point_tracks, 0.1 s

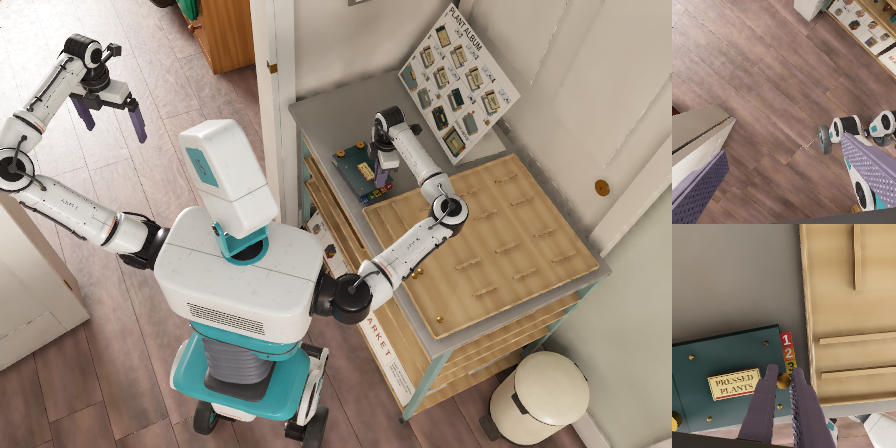R 126 -128 1729, -4 53 85, 19 84 -51, 15. L -547 -232 1478, -4 52 85, 97 24 -10, 128. Base. Camera 1476, 4 -52 -85
0: (383.0, 153.2, 1.628)
1: (377.0, 174.4, 1.738)
2: (379.7, 183.9, 1.720)
10: (101.4, 96.0, 1.376)
11: (143.1, 136.5, 1.471)
12: (88.0, 123.1, 1.485)
base: (0.000, 0.000, 0.000)

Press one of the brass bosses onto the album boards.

0: (376.7, 139.2, 1.652)
1: (371.9, 162.3, 1.760)
2: (373.2, 167.8, 1.750)
10: (101.3, 95.9, 1.376)
11: (143.1, 136.5, 1.471)
12: (88.0, 123.1, 1.486)
